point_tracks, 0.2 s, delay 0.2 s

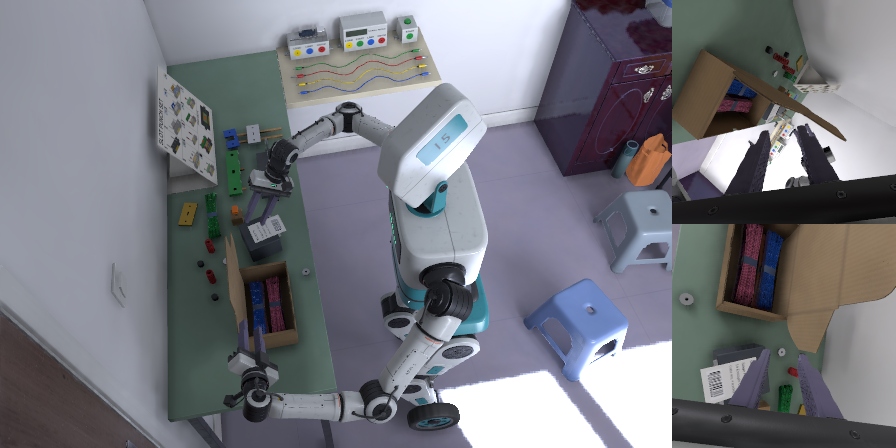R -254 -15 1796, -41 76 51, -87 -16 -47, 40. L -235 288 1572, -18 -56 81, -70 -50 -50, 40. Base. Camera 1673, -5 -58 -81
0: (267.7, 188.2, 1.735)
1: (263.1, 219.8, 1.810)
2: (245.3, 216.8, 1.782)
10: (252.1, 360.7, 1.474)
11: (240.9, 323.3, 1.557)
12: (257.8, 332.2, 1.587)
base: (0.000, 0.000, 0.000)

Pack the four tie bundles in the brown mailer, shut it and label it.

10: (243.1, 360.1, 1.468)
11: (229.1, 321.2, 1.540)
12: (250.9, 322.2, 1.561)
